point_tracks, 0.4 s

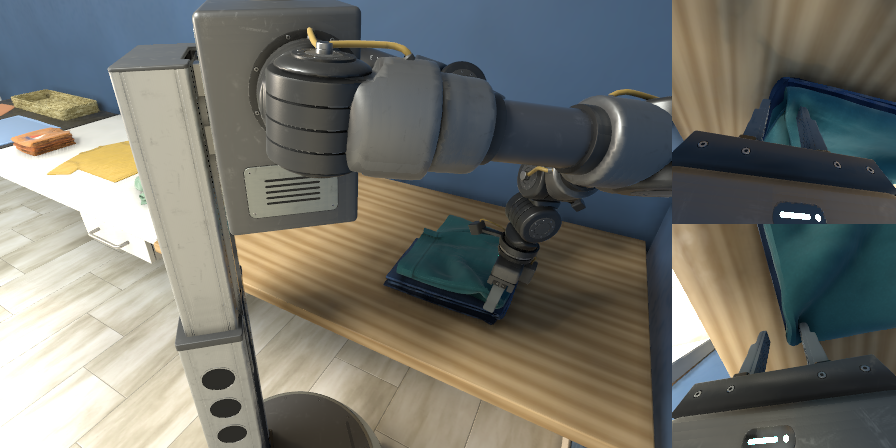R 325 153 847, -10 80 59, 53 -45 72, 42. L 465 33 1036, -6 75 66, -53 53 -66, 38. Base. Camera 1460, -1 -85 -53
0: (513.3, 252.9, 0.776)
1: (488.5, 306.0, 0.824)
2: (496.1, 288.5, 0.869)
10: (536.5, 198.4, 0.957)
11: (515.8, 242.4, 1.017)
12: (521.3, 229.7, 1.055)
base: (0.000, 0.000, 0.000)

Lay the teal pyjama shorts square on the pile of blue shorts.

0: (513.1, 253.1, 0.772)
1: (488.1, 306.5, 0.820)
2: (495.8, 288.9, 0.864)
10: (536.8, 197.5, 0.957)
11: (516.2, 241.2, 1.018)
12: (521.9, 228.3, 1.056)
